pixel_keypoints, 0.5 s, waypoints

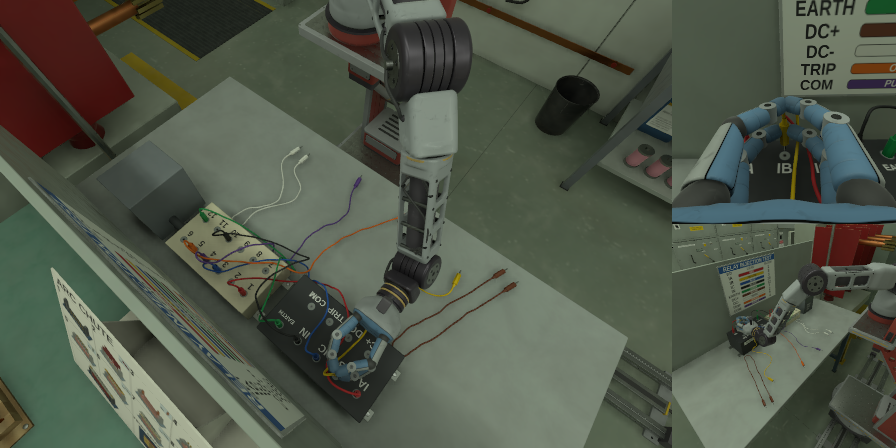R 6 257 603, -63 69 -36, -78 -57 27, 0, tips 18 -2 145, 18 7 146, -18 10 145, -18 -10 145. Base. Camera 830, 1 -45 -89

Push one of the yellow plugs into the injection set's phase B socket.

R541638517507722519498711518t500532475i500456463m500457468r500543468
